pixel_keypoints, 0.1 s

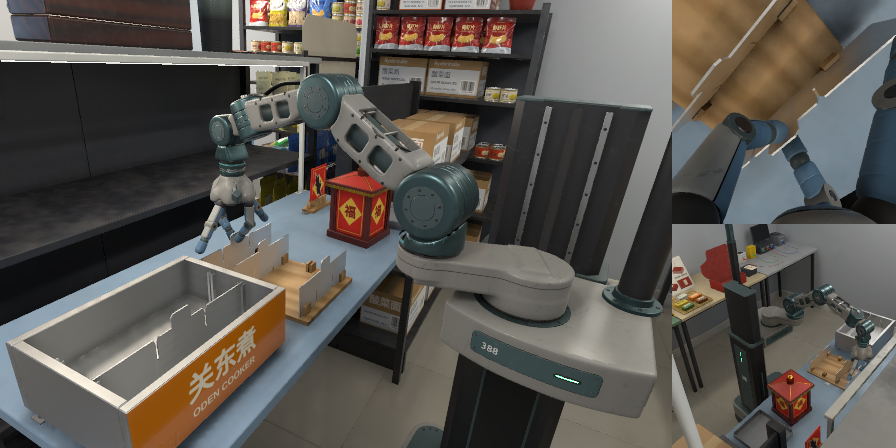R -250 30 1025, -5 93 37, -89 -21 41, 0, tips 0 -7 156, 120 0 142, 0 6 157, -119 0 142. Base. Camera 521, 5 -93 -37

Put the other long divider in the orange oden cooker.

R397443498404514496395511499t500526480i493500505m500461465r507500505 B500500500
